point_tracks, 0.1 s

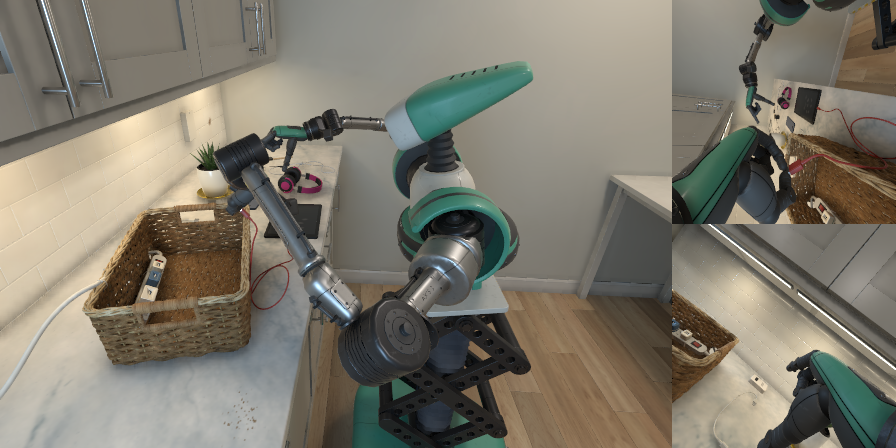R -203 -198 1134, -58 76 29, -79 -45 -42, 69, tips 15 -10 124, 15 104 124, 6 44 74, -10 40 66, -21 39 60. L -199 -33 755, -56 55 62, -37 50 -78, 0, tips 18 -36 106, 20 -54 108, 6 -43 69, -10 -41 61, -21 -40 55. Base. Camera 1494, 1 -88 -47
0: (289.6, 124.5, 1.099)
1: (280.5, 165.1, 1.153)
2: (255.0, 149.8, 1.115)
3: (0.015, -0.010, 0.124)
4: (0.015, 0.104, 0.124)
5: (0.006, 0.044, 0.074)
6: (-0.010, 0.040, 0.066)
7: (-0.021, 0.039, 0.060)
10: (262.7, 168.5, 0.681)
11: (233.5, 208.8, 0.747)
12: (239.2, 204.2, 0.763)
13: (0.018, -0.036, 0.106)
14: (0.020, -0.054, 0.108)
15: (0.006, -0.043, 0.069)
16: (-0.010, -0.041, 0.061)
17: (-0.021, -0.040, 0.055)
base: (0.000, 0.000, 0.000)

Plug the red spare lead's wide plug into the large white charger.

0: (289.5, 124.5, 1.099)
1: (280.4, 165.1, 1.153)
2: (255.0, 149.9, 1.116)
3: (0.015, -0.011, 0.124)
4: (0.015, 0.103, 0.125)
10: (262.0, 168.9, 0.681)
11: (232.8, 209.2, 0.747)
12: (238.5, 204.6, 0.763)
13: (0.018, -0.039, 0.104)
14: (0.020, -0.050, 0.106)
